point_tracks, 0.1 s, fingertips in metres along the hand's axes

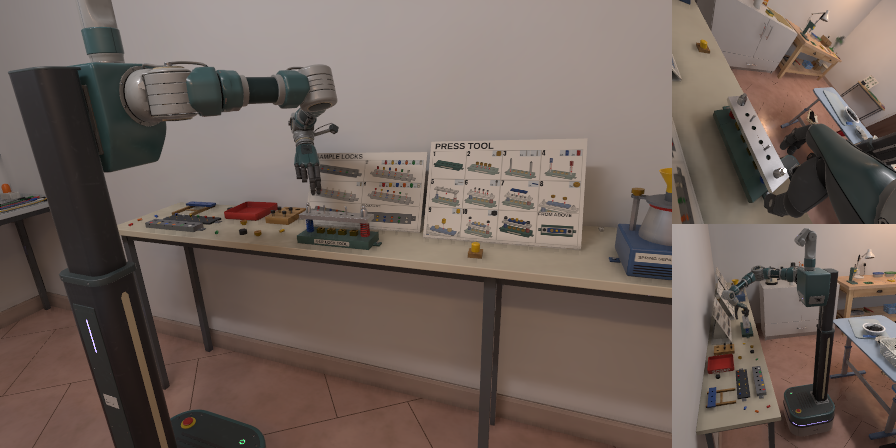R -67 -116 1305, 8 95 32, 12 31 -95, 66, tips 15 6 124, 24 87 126, 6 88 126, -10 40 66, -22 39 59. Base. Camera 457, -8 -95 -31
0: (310.1, 149.0, 1.267)
1: (313.1, 183.8, 1.346)
2: (314.9, 189.7, 1.264)
3 thumb: (0.015, 0.006, 0.124)
4 index: (0.024, 0.087, 0.126)
5 middle: (0.006, 0.088, 0.126)
6 ring: (-0.010, 0.040, 0.066)
7 little: (-0.022, 0.039, 0.059)
base: (0.000, 0.000, 0.000)

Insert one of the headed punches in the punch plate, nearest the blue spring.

0: (309.2, 148.8, 1.271)
1: (311.8, 183.7, 1.348)
2: (314.4, 189.3, 1.269)
3 thumb: (0.015, 0.010, 0.124)
4 index: (0.023, 0.085, 0.126)
5 middle: (0.006, 0.084, 0.126)
7 little: (-0.021, 0.039, 0.059)
